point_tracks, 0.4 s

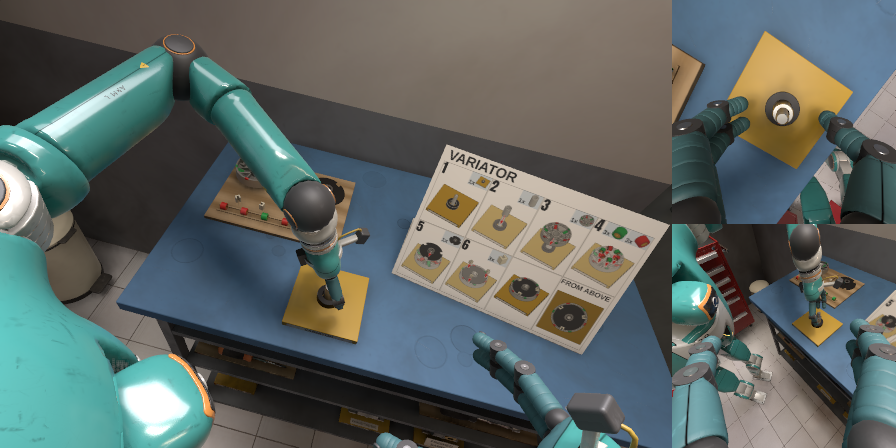R 104 162 355, -63 -22 74, 76 -37 54, 126, tips 0 -75 146, 12 74 147, -12 74 147. L -8 112 714, 12 58 80, 29 75 -59, 71, tips 0 45 146, 12 -44 147, -12 -44 147. Base. Camera 687, 14 -65 -75
0: (587.5, 487.1, 0.266)
1: (392.5, 447.1, 0.316)
2: (485.7, 350.9, 0.395)
3: (0.000, -0.075, 0.146)
4: (0.012, 0.074, 0.147)
5: (-0.012, 0.074, 0.147)
10: (321.1, 248.4, 0.618)
11: (337.8, 302.6, 0.687)
12: (324.1, 262.1, 0.741)
13: (0.000, 0.045, 0.146)
14: (0.012, -0.044, 0.147)
15: (-0.012, -0.044, 0.147)
base: (0.000, 0.000, 0.000)

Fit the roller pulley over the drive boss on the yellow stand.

0: (587.4, 487.2, 0.266)
1: (392.1, 447.1, 0.316)
2: (485.6, 350.8, 0.394)
10: (324.2, 231.4, 0.584)
11: (345.8, 303.0, 0.638)
12: (323.0, 238.3, 0.722)
13: (0.000, 0.069, 0.147)
14: (0.012, -0.071, 0.146)
15: (-0.012, -0.071, 0.146)
